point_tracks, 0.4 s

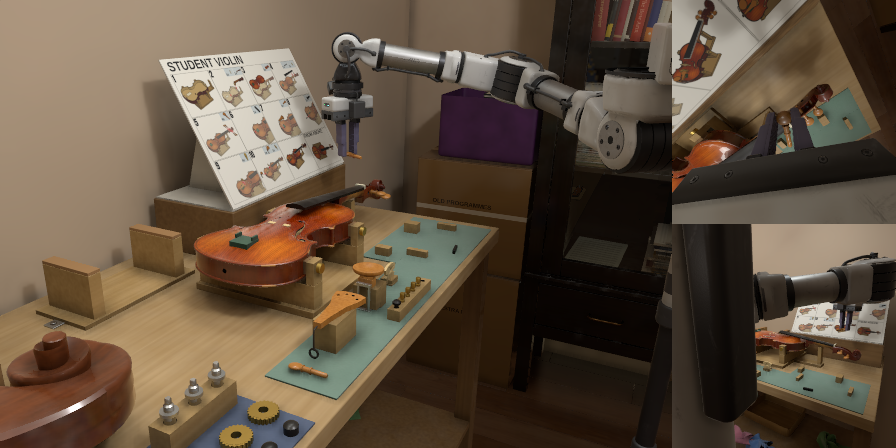R 26 -168 1388, 1 95 32, 81 -19 56, 20. Base. Camera 464, 0 -95 -33
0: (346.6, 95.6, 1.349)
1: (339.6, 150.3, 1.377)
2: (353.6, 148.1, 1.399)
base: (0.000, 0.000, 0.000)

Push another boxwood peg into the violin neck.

0: (340.6, 128.1, 1.400)
1: (339.0, 179.7, 1.433)
2: (343.4, 177.5, 1.450)
